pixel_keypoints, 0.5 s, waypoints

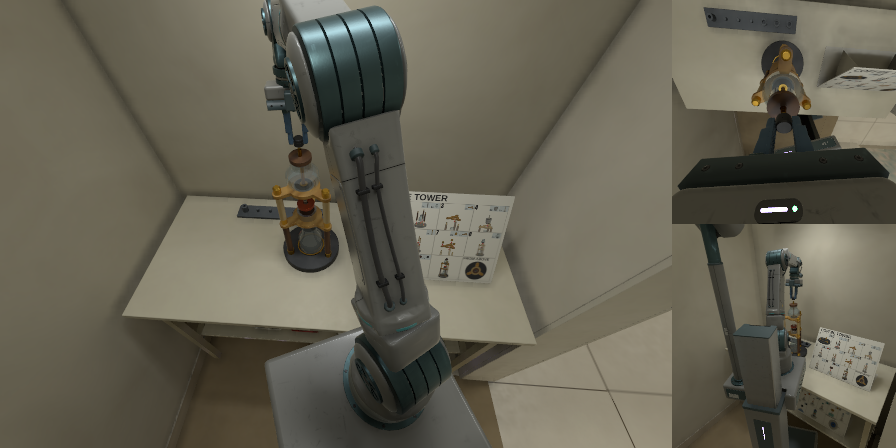R -89 -202 657, 2 74 67, 100 -7 6, 23. Base. Head -19 52. Camera 862, 0 -62 -79

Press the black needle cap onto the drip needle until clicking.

R456297517457377516466377514 B500500500
